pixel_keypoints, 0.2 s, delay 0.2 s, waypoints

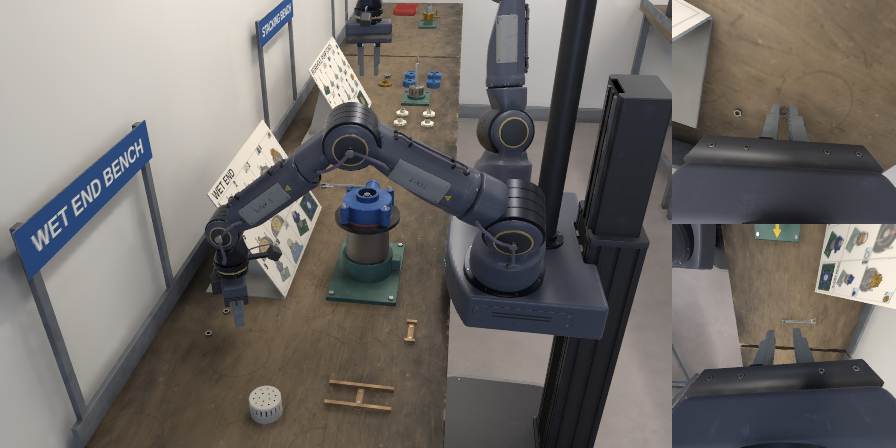R 83 -387 1566, 3 86 52, -100 1 5, 25. L -203 195 1306, 3 85 52, 19 51 -84, 12. Base. Camera 888, -3 -85 -52

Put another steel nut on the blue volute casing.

R532197500540269500523270500 L430500493438578497432569490 B500500500
